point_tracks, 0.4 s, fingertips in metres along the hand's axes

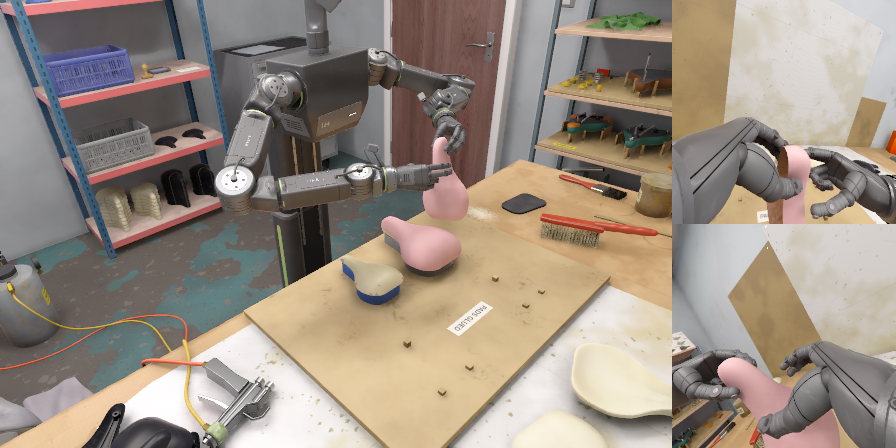R 250 -140 1140, 74 -19 65, 67 10 -74, 61, tips 13 2 104, 20 76 105, 5 76 105, -9 34 55, -18 33 50. L 271 -189 1153, -45 83 -33, -69 -9 72, 26, tips 12 -18 105, 20 -55 106, 5 -58 105, -9 -36 47, -18 -35 43. Base. Camera 831, -6 -86 -51
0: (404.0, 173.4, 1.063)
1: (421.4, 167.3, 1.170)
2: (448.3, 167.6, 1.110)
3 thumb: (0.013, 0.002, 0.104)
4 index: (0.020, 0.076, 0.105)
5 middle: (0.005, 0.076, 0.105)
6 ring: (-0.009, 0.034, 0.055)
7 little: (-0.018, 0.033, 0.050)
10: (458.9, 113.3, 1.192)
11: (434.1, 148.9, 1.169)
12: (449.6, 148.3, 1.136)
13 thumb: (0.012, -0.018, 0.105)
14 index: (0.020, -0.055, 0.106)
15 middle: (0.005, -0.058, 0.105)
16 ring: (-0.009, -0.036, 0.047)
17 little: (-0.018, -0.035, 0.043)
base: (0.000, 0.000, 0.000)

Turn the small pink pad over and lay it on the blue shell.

0: (409.7, 169.6, 1.078)
1: (426.5, 165.7, 1.186)
2: (453.3, 165.9, 1.126)
7 little: (-0.017, 0.033, 0.049)
10: (459.0, 113.2, 1.192)
11: (436.6, 148.7, 1.164)
12: (447.2, 148.3, 1.141)
13 thumb: (0.014, -0.030, 0.102)
14 index: (0.019, -0.048, 0.104)
15 middle: (0.005, -0.052, 0.103)
16 ring: (-0.009, -0.035, 0.048)
